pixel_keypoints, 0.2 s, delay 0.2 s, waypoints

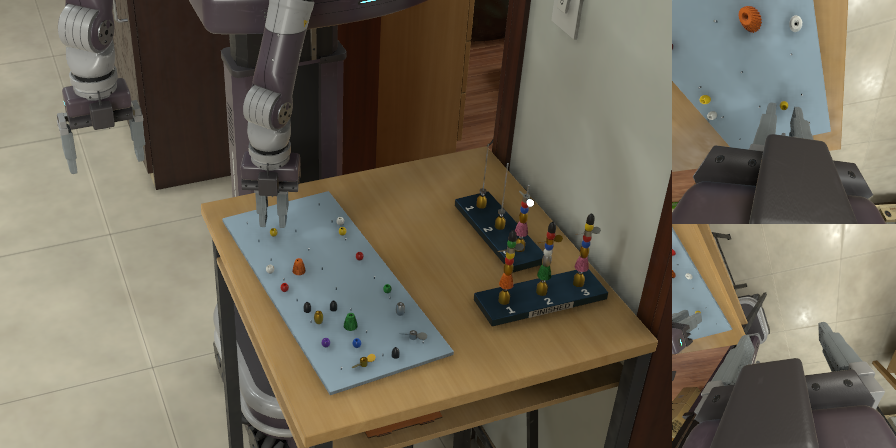R -362 -105 1651, -1 80 60, -94 20 -28, 94. L -109 -11 1826, 0 79 61, -100 -4 6, 23. Camera 1937, 1 -80 -60

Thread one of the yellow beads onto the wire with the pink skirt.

R261299500306389500234409500 L435420508425503507449505507
